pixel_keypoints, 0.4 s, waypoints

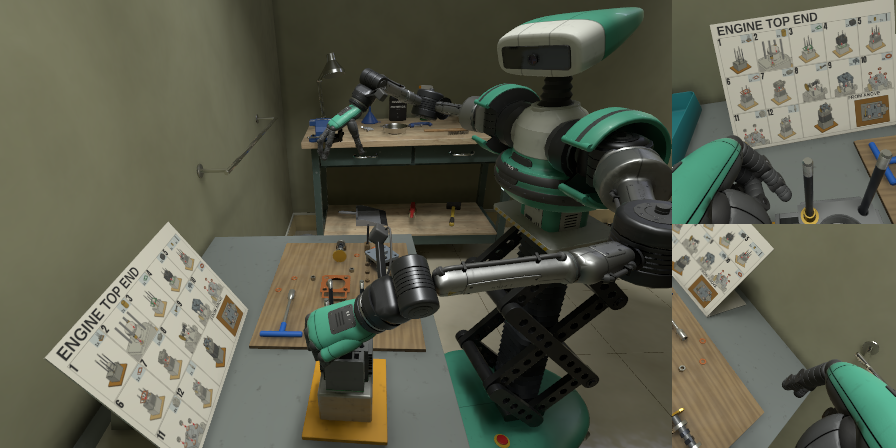R 19 -209 1153, 4 90 43, -95 16 -25, 96, tips 15 -13 123, 23 104 125, 6 106 125, -10 40 66, -22 39 59. L -9 192 648, -1 57 82, 98 -14 11, 11, tips 15 -28 124, 16 -66 125, 6 -43 74, -10 -40 66, -22 -39 59. Base. Camera 646, -4 -90 -44

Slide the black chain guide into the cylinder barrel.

R504332500t500500500i500501500r500500500l501500499 L494563422503615434483620434t500499500i500500500m500500500r500500500l501500499 B500500500
